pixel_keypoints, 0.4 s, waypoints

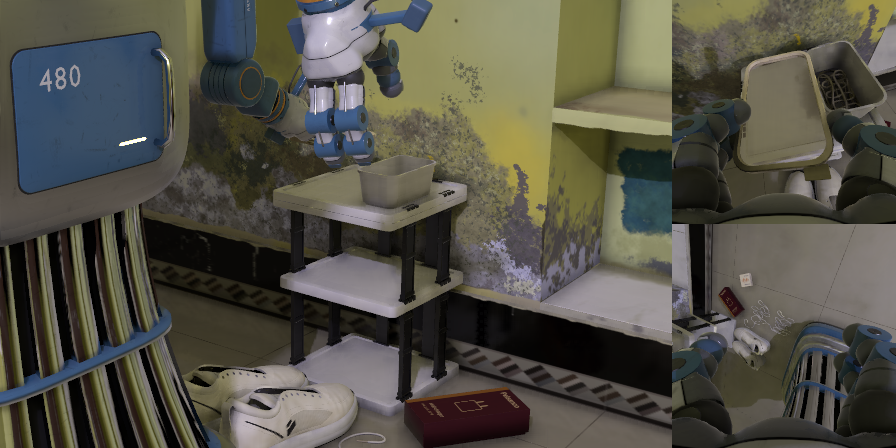R 30 -108 1068, 30 81 51, -37 59 -72, 96, tips 0 -60 116, 16 58 118, -15 59 118. L -29 -144 1778, 55 28 79, 70 36 -62, 68, tips 0 47 116, 15 -36 116, -15 -52 117. Camera 844, 1 -96 -29

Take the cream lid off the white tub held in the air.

R491160501552282501508381499t500500500i499500500m500500500 L444366536501415538471393531t500489499i500500500m502517499
